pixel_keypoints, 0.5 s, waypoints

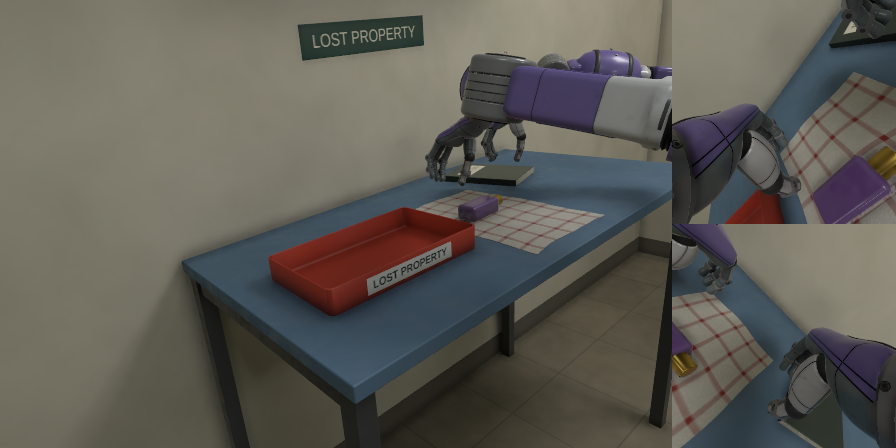R 425 -172 1198, 12 94 33, -82 -10 57, 46, tips 15 16 124, 21 77 125, 4 77 125, -12 78 122. L 263 -107 1084, -14 98 16, 55 21 -80, 48, tips 15 -15 125, 21 -77 126, 4 -78 125, -13 -78 122. Base. Camera 381, -12 -94 -33

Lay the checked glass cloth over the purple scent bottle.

R637360518649431514627427521t500499500i500501500m500500500r500500500 L584381513593461533576453528t500499500i500501500m500500500r500500500 B500500500
